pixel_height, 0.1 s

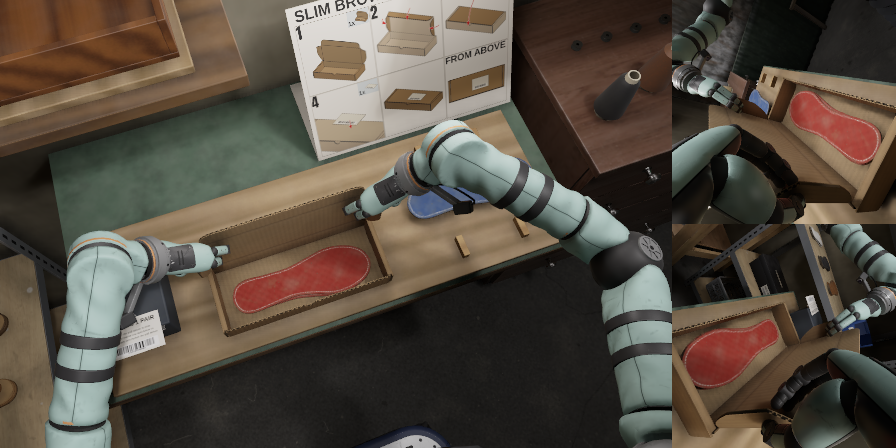R 53 845 371, -15 94 30, -89 0 -46, 13, tips 13 27 102, 17 49 102, 4 58 103. L -212 844 277, -7 94 34, -98 -1 -19, 10, tips 13 -29 102, 17 -47 102, 4 -57 103. Base. Camera 993, 0 93 37, 100 0 0

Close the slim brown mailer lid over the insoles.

R367207148500507501487t503518493i500493498m499491498 L204259149500493499490t503483493i501505498m500508499 B500500500
